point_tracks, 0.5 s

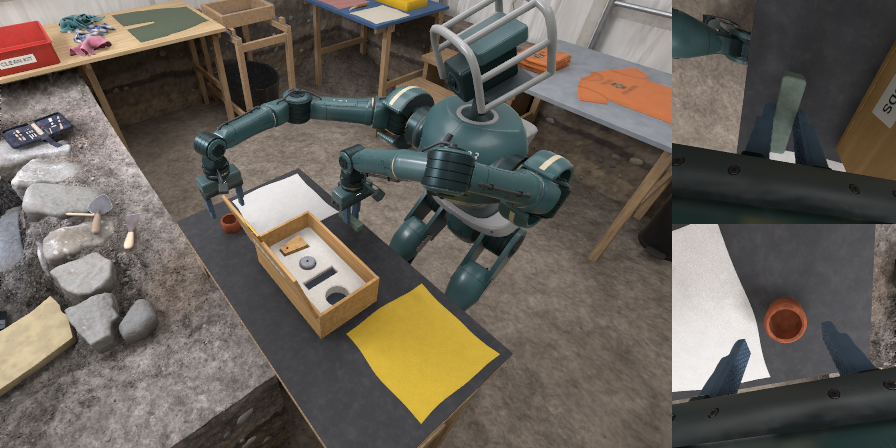R -316 -48 1108, 1 71 71, -80 43 -43, 78. L 44 -20 1114, -1 70 72, -78 44 -44, 21. Base. Camera 837, 0 -71 -71
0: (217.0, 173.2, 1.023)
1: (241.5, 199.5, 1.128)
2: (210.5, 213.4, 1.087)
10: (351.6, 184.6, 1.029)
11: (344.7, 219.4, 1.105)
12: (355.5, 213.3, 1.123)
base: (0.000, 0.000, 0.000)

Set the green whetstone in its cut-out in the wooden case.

0: (217.2, 173.3, 1.022)
1: (241.5, 199.6, 1.128)
2: (210.5, 213.5, 1.086)
10: (351.6, 182.5, 1.018)
11: (345.6, 216.9, 1.097)
12: (354.0, 212.5, 1.111)
